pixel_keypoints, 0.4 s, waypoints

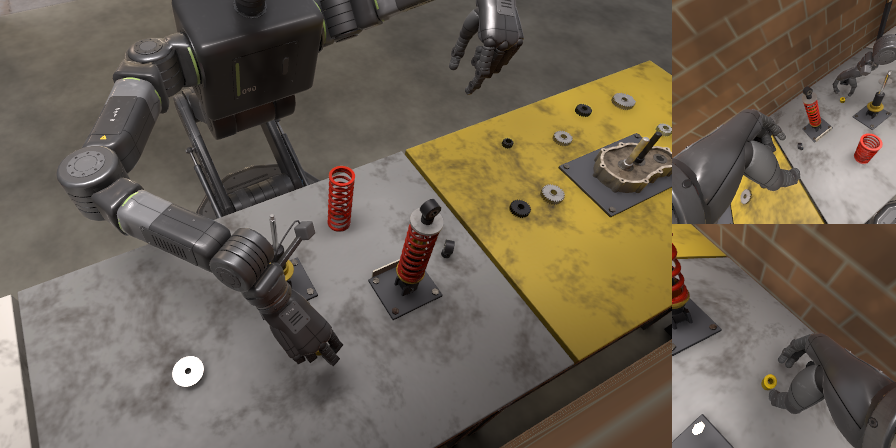R -33 196 805, 9 48 88, 70 59 -39, 44, tips 15 17 124, 24 76 125, 6 76 125, -10 40 66, -22 39 60. L 213 -250 783, -28 61 74, -25 -79 56, 33, tips 15 -14 125, 15 -79 125, 6 -44 74, -10 -40 66, -22 -39 59. Base. Camera 831, 3 -58 -81

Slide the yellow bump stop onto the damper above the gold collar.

R473649544473663536493694541t500506500i500495500m500495500r500500499l500500499 L664174500618261502633292498t500500500i500500500m500500500r500500500l501500500 B500500500
